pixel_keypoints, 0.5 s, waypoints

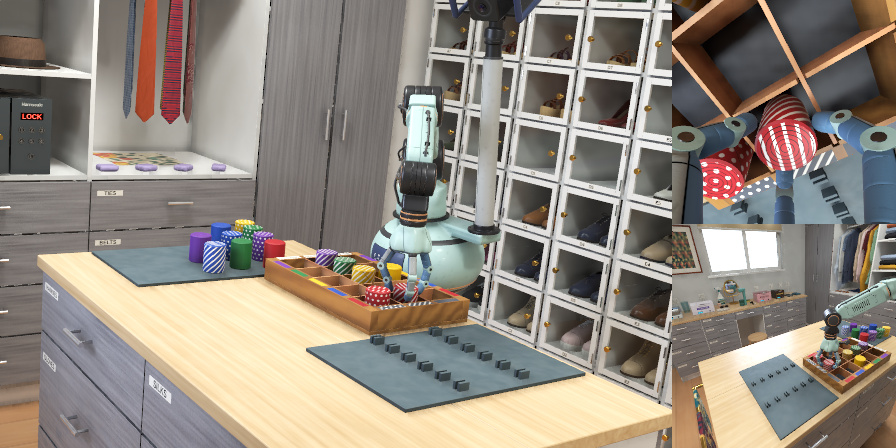R 154 146 1971, -9 97 21, 90 17 -40, 57, tips 0 -36 146, 33 18 147, -31 18 146. Base. Camera 601, 10 -97 -20

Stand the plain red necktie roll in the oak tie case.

R575504498551577499586589498t500497500i501501500m497502500 B500500500
